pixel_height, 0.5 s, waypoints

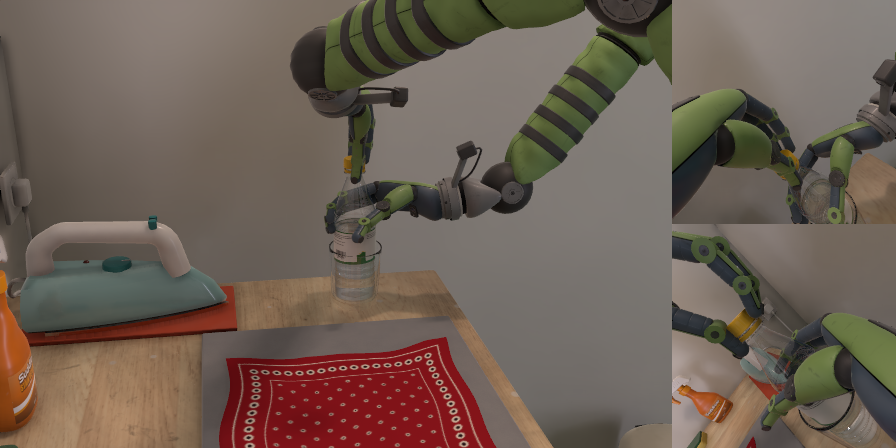R 22 409 994, -74 26 -62, -65 0 76, 48, tips 16 9 148, 24 72 144, 6 72 145. L 33 323 1018, 6 94 34, -16 34 -93, 26, tips 16 -25 147, 24 -66 144, 5 -67 146. Camera 543, 0 38 93, 100 -1 0

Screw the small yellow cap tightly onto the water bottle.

R348228133500499500485t501517501i497483496m500494498 L354166218500501500484t496479498i500502500m501515496
